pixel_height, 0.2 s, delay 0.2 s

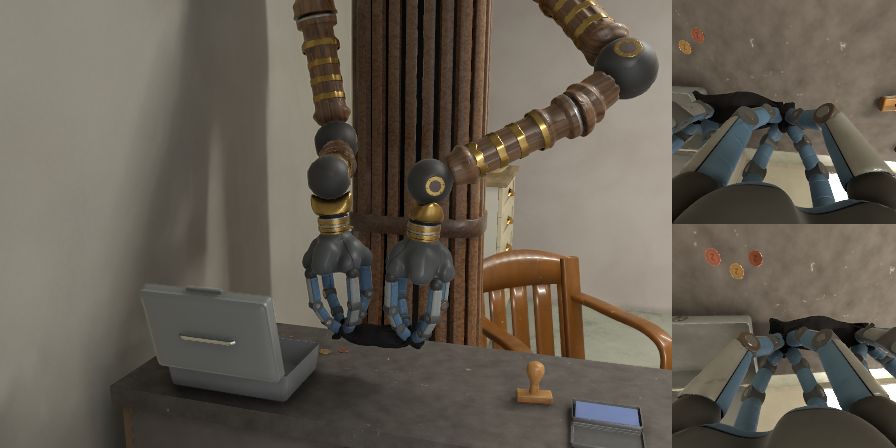R 9 467 1247, 9 100 -3, 44 -7 -90, 6, tips 0 -11 179, 17 1 179, 1 14 178, -14 1 179. L 136 468 1203, -9 100 3, 89 7 44, 8, tips 0 15 177, 14 0 179, -1 -12 179, -17 1 177. Camera 577, 0 21 98, 100 1 0

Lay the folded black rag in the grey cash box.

R302319114501501499494t500533475i456499463m499457464r544499463 L368326114501501500492t500472479i455499462m501543462r541499466
